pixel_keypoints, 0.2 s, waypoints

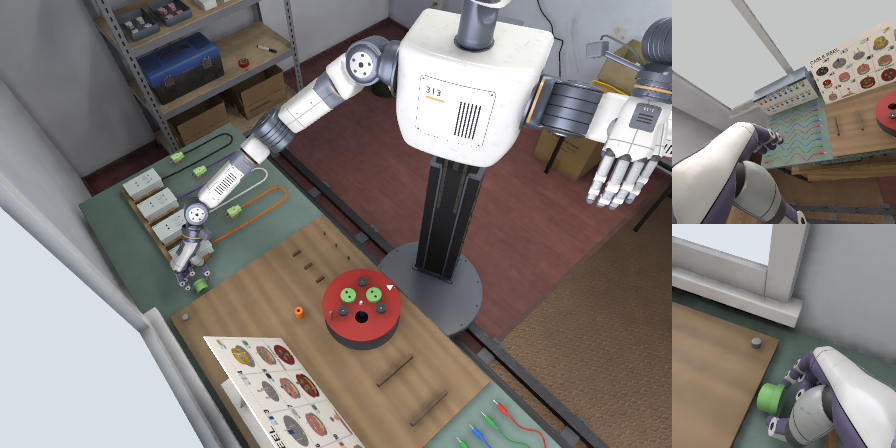R -412 175 1330, 31 78 55, -79 53 -31, 22, tips 15 20 124, 14 70 125, 7 44 66, -10 40 59, -21 40 54. L 462 -87 775, 7 58 81, 46 -74 49, 96, tips 15 12 123, 21 -106 124, 4 -106 125, -13 -107 122, -28 -104 102. Base. Camera 1177, -7 -58 -81

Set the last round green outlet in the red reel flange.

R342541499366582498358590501t501513497i502487497m500500497r500501498l500501498 L795345500 B500500500
